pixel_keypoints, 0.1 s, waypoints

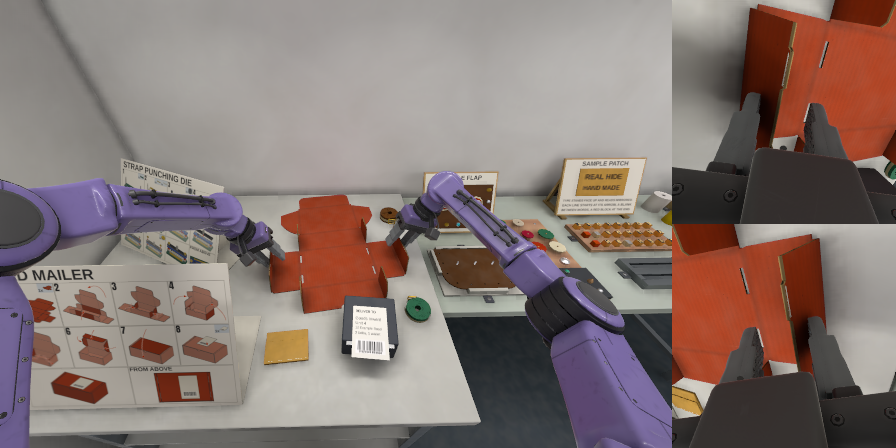R 180 52 760, -41 66 63, 90 19 39, 40. L -174 95 714, 38 56 74, 90 -40 -16, 40. Base. Head -2 42. Camera 620, 0 -74 -67

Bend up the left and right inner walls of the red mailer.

R593494515561532517577536515 L401531506436558507418569505 B500500499 E499500
